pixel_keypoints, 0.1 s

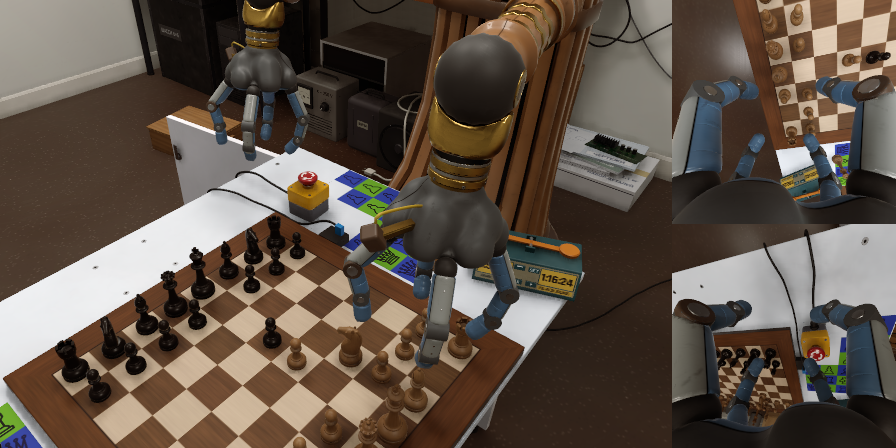R -151 -163 1053, -10 88 46, 99 14 -5, 114, tips 0 -72 179, 62 0 179, 0 62 179, -62 0 179. L 104 111 636, -10 86 49, -99 -14 5, 112, tips 0 71 179, 60 0 179, 0 -60 179, -60 0 179. Camera 653, 0 -80 -60

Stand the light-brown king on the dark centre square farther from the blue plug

R428288507395375496452384508t500512500i487500500m500487500r513500500 L595535491529660475622674494t500488500i488500500m500512500r512500500
